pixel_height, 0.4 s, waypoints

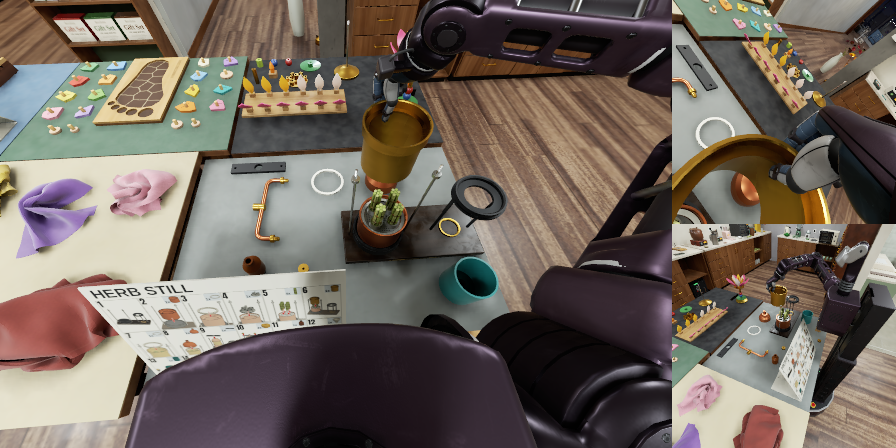R 92 284 397, 3 100 -5, -35 6 94, 0, tips 12 33 104, 18 44 105, 5 44 104, -9 37 47, -19 35 43. Base. Camera 620, 0 88 47, 100 0 0

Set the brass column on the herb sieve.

R384155276502495501500t503532482i498484492m499485491r500500500l501499500 B500500500
